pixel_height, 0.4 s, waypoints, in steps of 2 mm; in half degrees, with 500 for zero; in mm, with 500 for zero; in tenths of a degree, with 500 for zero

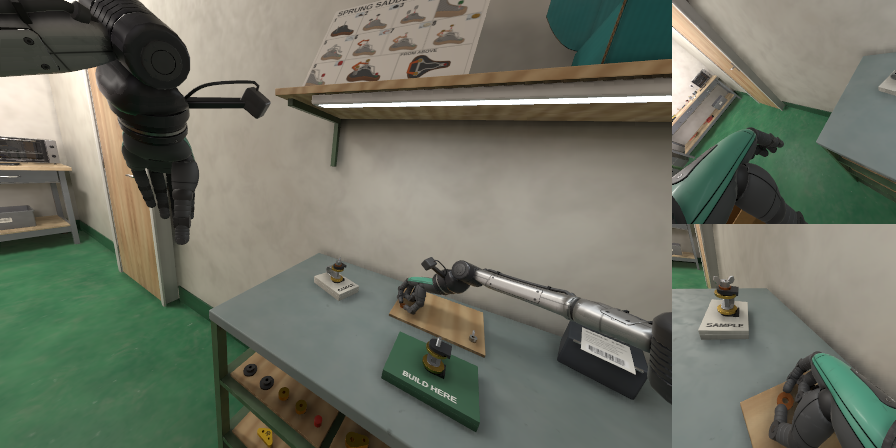R 244 407 583, -40 91 -7, -18 0 98, 8, tips 18 30 107, 18 62 109, 6 44 66, -10 41 60, -21 40 54. L -218 114 324, 0 100 0, 51 0 -86, 96, tips 15 12 123, 21 -106 124, 4 -106 125, -13 -107 122, -28 -104 102. Base. Camera 1278, 3 27 96, 99 -10 0

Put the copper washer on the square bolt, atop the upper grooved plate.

R411300464501480500492t499502498i501495498m500500500r500500500l500500500 L182222582 B500500500
